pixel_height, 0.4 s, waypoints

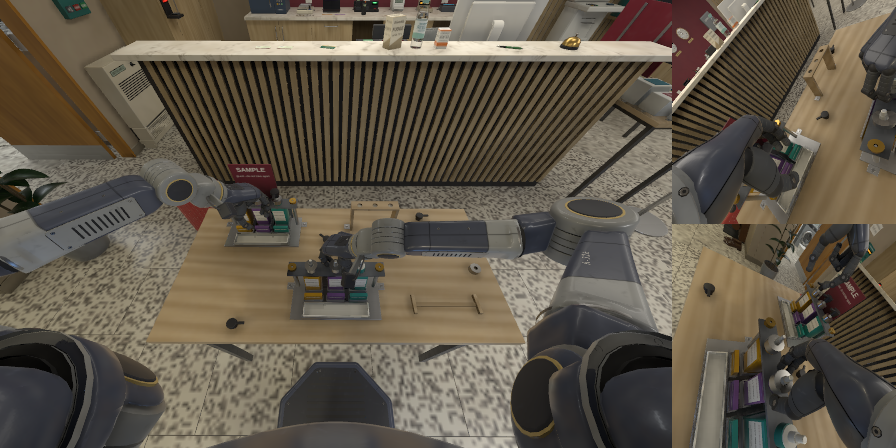R 1 569 294, 1 100 0, -83 1 55, 37, tips 15 21 125, 24 73 126, 6 73 126, -10 42 57, -22 42 51. L -219 476 389, 0 100 0, -57 0 -82, 41, tips 15 -19 124, 24 -75 126, 6 -75 126, -10 -40 66, -21 -39 59. Base. Head 0 52. Camera 720, 0 79 61, 100 0 0

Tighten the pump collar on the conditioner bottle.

R335264153499448501499t500500500i499500500m500500500r500499505l501497506 L255218244500500500501t501501500i500500500m500500500r500499499l500500500 B500500500
